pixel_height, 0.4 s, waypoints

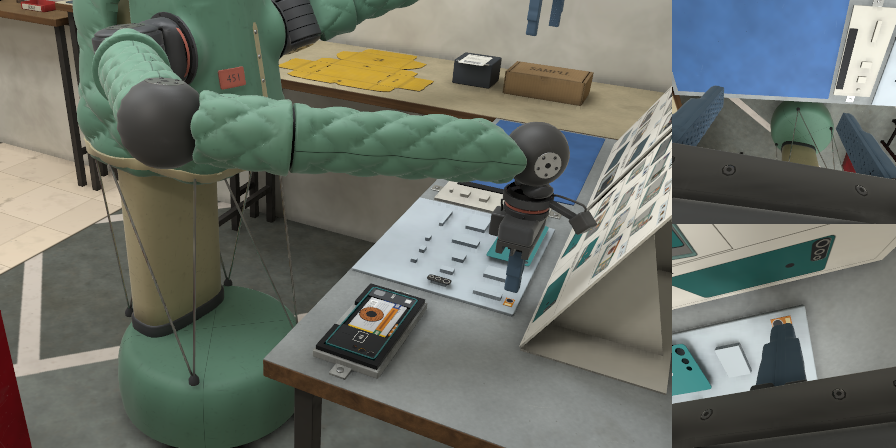R 286 556 890, 0 100 0, -45 0 -89, 0. L 434 283 1447, 0 100 0, -60 0 -80, 110. Camera 600, 2 46 89, 100 -3 0

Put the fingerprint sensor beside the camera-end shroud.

R510296018500500500500 L543024317500500500500
